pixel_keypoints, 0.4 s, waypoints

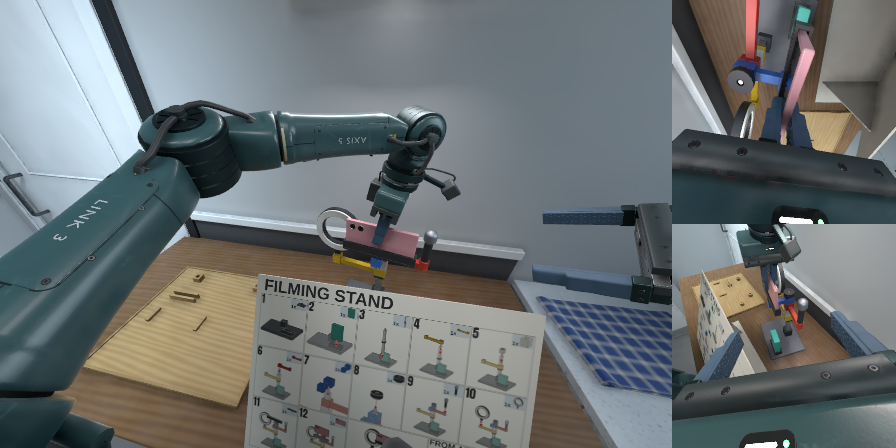R 288 25 301, -67 -2 74, 61 -58 54, 110. L 88 26 458, -16 80 58, -42 48 -77, 8. Base. Camera 531, 0 -85 -53

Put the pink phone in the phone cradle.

L561440499539527486545510512 B500500500
